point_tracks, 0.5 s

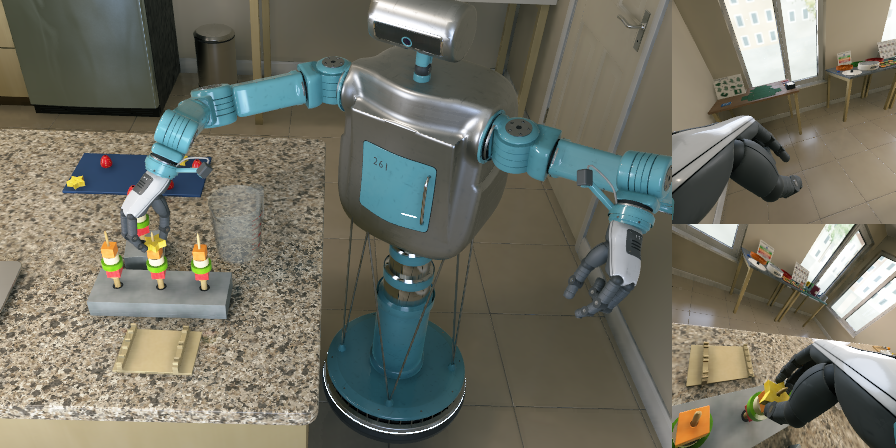R -364 33 1271, 3 83 56, -75 39 -54, 24, tips 15 23 125, 21 66 125, 4 58 126. L 373 120 1001, -53 70 48, -12 -62 78, 14, tips 15 -27 124, 15 -67 125, 7 -44 74. Base. Camera 991, 4 -78 -62
0: (137.5, 187.2, 1.205)
1: (160.1, 235.3, 1.283)
2: (139.7, 244.4, 1.259)
3: (0.015, 0.023, 0.125)
4: (0.021, 0.066, 0.125)
5: (0.004, 0.058, 0.126)
10: (634.2, 247.3, 0.943)
11: (571.8, 292.7, 1.014)
12: (580.7, 308.3, 0.988)
13: (0.015, -0.027, 0.124)
14: (0.015, -0.067, 0.125)
15: (0.007, -0.044, 0.074)
base: (0.000, 0.000, 0.000)

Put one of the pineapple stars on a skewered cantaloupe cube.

0: (137.3, 186.4, 1.204)
1: (160.9, 234.2, 1.283)
2: (138.5, 244.1, 1.257)
3: (0.016, 0.020, 0.125)
4: (0.021, 0.069, 0.125)
5: (0.004, 0.061, 0.127)
10: (634.4, 247.3, 0.943)
11: (571.9, 292.6, 1.014)
12: (581.0, 308.4, 0.987)
14: (0.016, -0.066, 0.125)
15: (0.006, -0.044, 0.074)
